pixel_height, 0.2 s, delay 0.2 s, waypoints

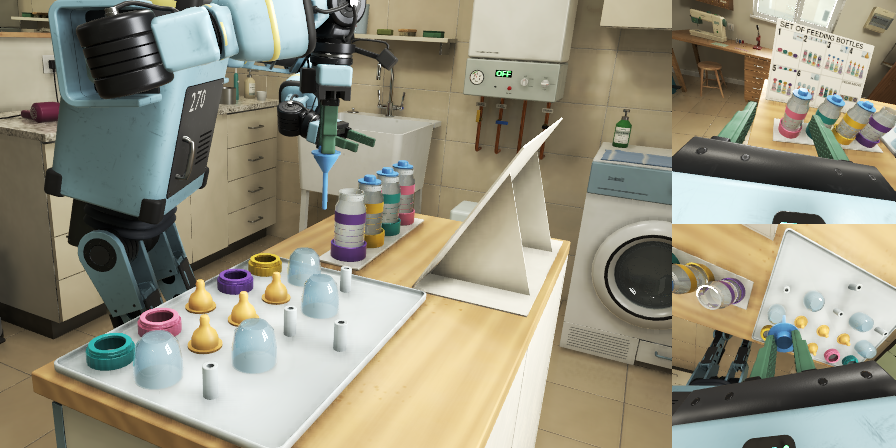R -7 170 932, -1 100 -1, 15 -1 -99, 22. L 72 254 1416, 84 18 -51, -52 1 -85, 74. Base. Camera 416, 1 31 95, 100 -5 0

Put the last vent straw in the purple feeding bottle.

R347127258500499500478 L361143161499500500500 B500500500
